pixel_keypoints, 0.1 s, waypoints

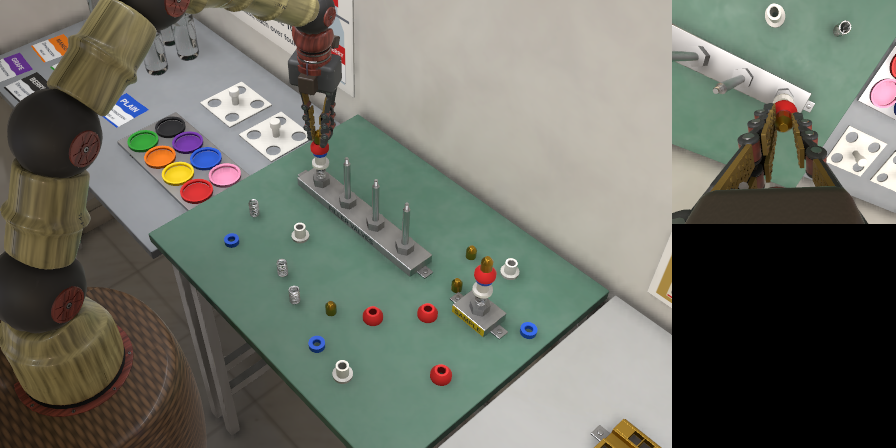R -35 -185 1611, 3 69 72, -93 -24 27, 19. Base. Camera 1203, -3 -69 -73

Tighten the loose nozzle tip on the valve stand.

R479288500493365499471358501
